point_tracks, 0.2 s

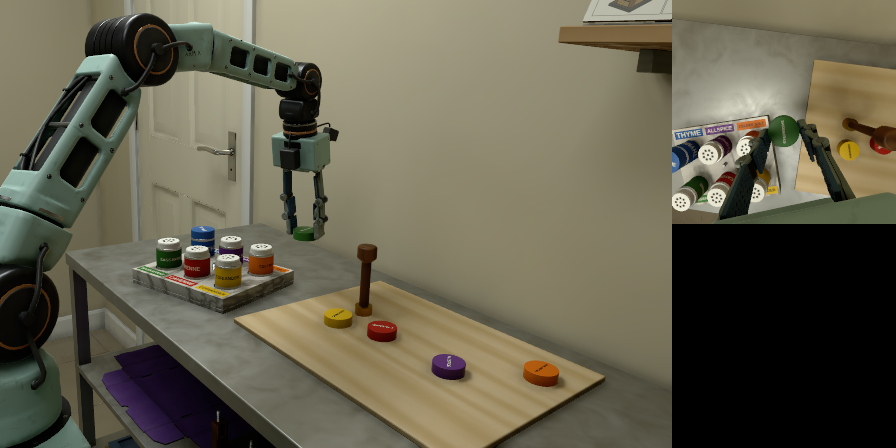R -61 2 1192, 3 93 38, 89 15 -44, 48. Base. Camera 450, 5 -97 -25
0: (301.0, 165.3, 1.147)
1: (289.3, 221.3, 1.207)
2: (319.3, 226.6, 1.177)
base: (0.000, 0.000, 0.000)

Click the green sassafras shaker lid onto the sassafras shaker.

0: (274.5, 160.9, 1.150)
1: (265.4, 217.5, 1.206)
2: (289.4, 221.4, 1.186)
